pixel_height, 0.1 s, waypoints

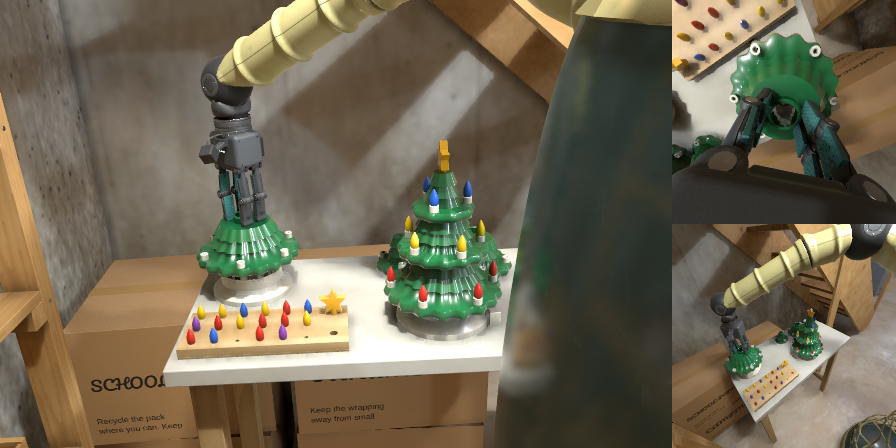R -187 346 983, 1 100 1, -70 0 71, 40. Base. Camera 504, -2 36 93, 100 6 0

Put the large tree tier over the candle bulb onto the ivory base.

R243208161500500500490 B500500500
